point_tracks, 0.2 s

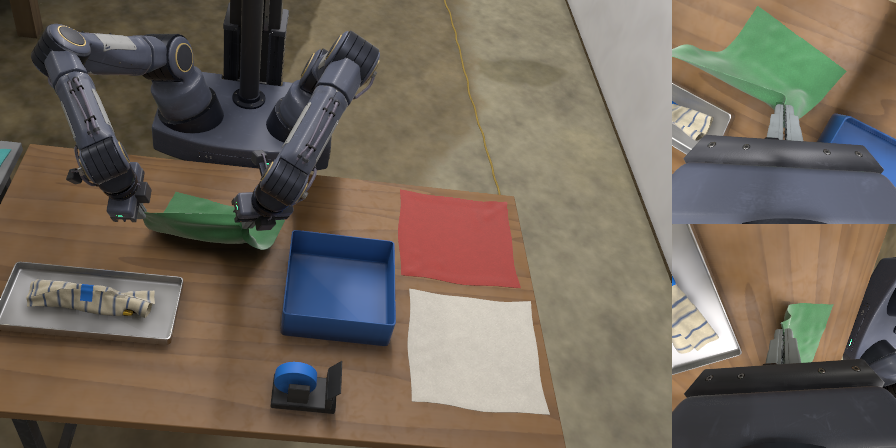R -410 -25 1490, 3 40 92, 4 -92 40, 2. L -184 -3 1504, -40 33 86, 90 -6 44, 3. Base. Camera 1248, 12 -68 -73
0: (121.1, 185.2, 1.380)
1: (138.0, 215.6, 1.486)
2: (139.6, 206.1, 1.495)
10: (265.5, 201.3, 1.401)
11: (252.7, 221.2, 1.509)
12: (242.5, 221.8, 1.499)
base: (0.000, 0.000, 0.000)

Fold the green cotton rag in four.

0: (125.7, 177.6, 1.394)
1: (141.1, 211.4, 1.496)
2: (143.0, 202.8, 1.505)
10: (267.6, 198.1, 1.410)
11: (254.2, 220.0, 1.516)
12: (245.2, 219.9, 1.507)
